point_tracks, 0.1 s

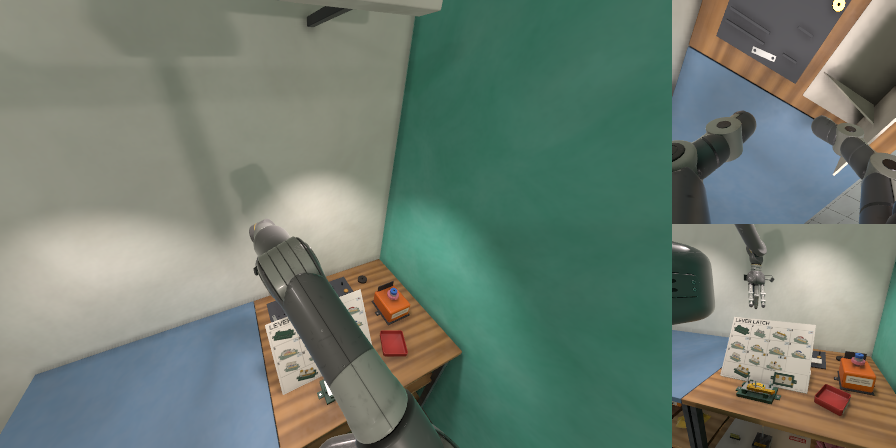R -266 261 941, -6 83 56, 80 38 -47, 51, tips 0 -38 176, 30 124 157, 0 36 178, -30 125 157. Base. Camera 1068, 0 -83 -56
0: (268.5, 264.6, 0.873)
1: (266.1, 281.0, 0.957)
2: (277.3, 289.6, 0.924)
3: (0.000, -0.038, 0.176)
4: (0.030, 0.124, 0.157)
5: (0.000, 0.036, 0.178)
6: (-0.030, 0.125, 0.157)
base: (0.000, 0.000, 0.000)

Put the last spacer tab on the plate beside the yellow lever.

0: (265.3, 265.8, 0.912)
1: (263.9, 281.1, 0.998)
2: (272.7, 290.6, 0.959)
3: (0.000, -0.037, 0.177)
4: (0.030, 0.125, 0.157)
5: (0.000, 0.036, 0.179)
